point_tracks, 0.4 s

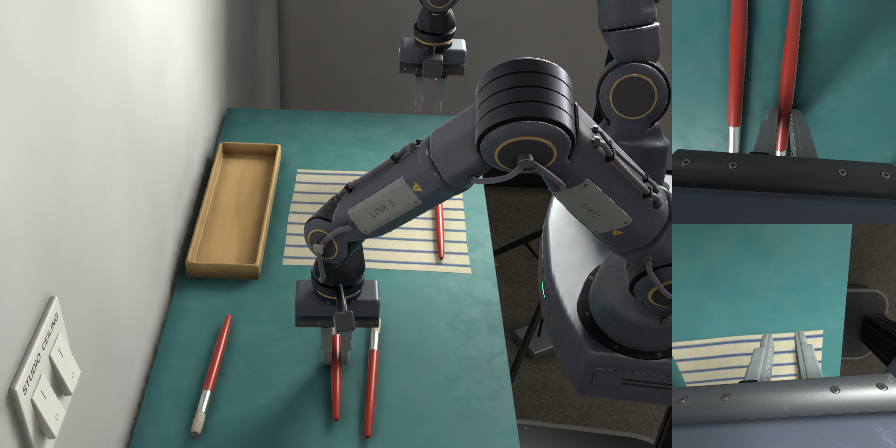R 164 -212 1583, -1 79 61, 100 4 -4, 22. L 0 182 1243, -1 79 61, -100 -1 -1, 13. Base. Camera 1783, 1 -79 -61
0: (432.3, 42.7, 1.509)
1: (415.3, 103.7, 1.584)
2: (439.1, 104.6, 1.582)
10: (336.5, 289.0, 1.169)
11: (323.5, 352.8, 1.243)
12: (346.8, 352.9, 1.243)
base: (0.000, 0.000, 0.000)

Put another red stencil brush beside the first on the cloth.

0: (432.4, 42.6, 1.509)
1: (415.3, 103.7, 1.584)
2: (439.2, 104.6, 1.582)
10: (350.0, 242.0, 1.172)
11: (340.7, 308.4, 1.246)
12: (355.0, 308.6, 1.246)
